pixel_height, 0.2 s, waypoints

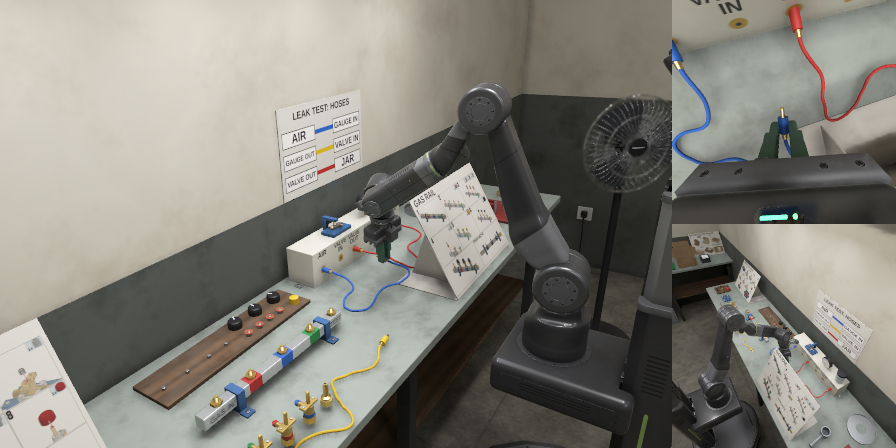R 108 663 1350, 5 98 19, 72 -17 68, 13. Base. Camera 742, -2 38 93, 100 5 0

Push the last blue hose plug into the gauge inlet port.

R379245091495493504487 B500500500
